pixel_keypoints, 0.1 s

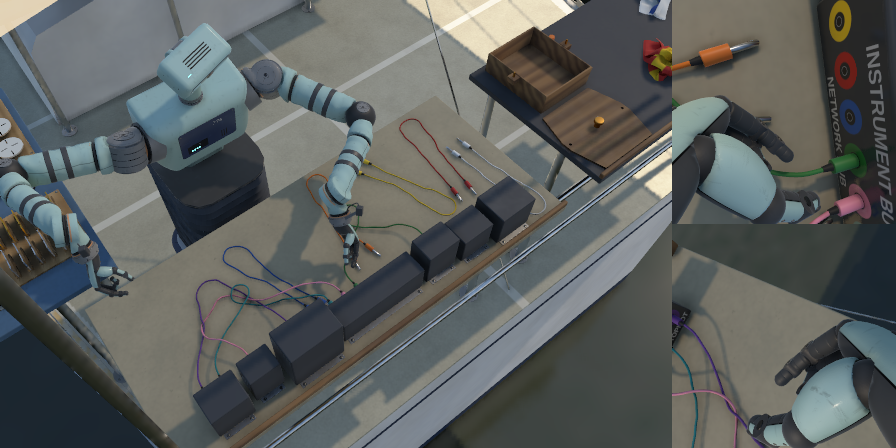R -529 155 1595, 88 29 37, -41 86 31, 18, tips 13 18 105, 13 61 105, 5 37 62. L 39 109 1778, -5 97 -22, -41 -22 -88, 18, tips 13 -18 105, 13 -61 106, 6 -37 62. Base. Camera 1628, -3 -54 -84

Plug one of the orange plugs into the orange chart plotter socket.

R243571500294579499289601501t500500500i500500500m500500500 L513480493508540493513544494t500500500i500500500m500500500 B500500500
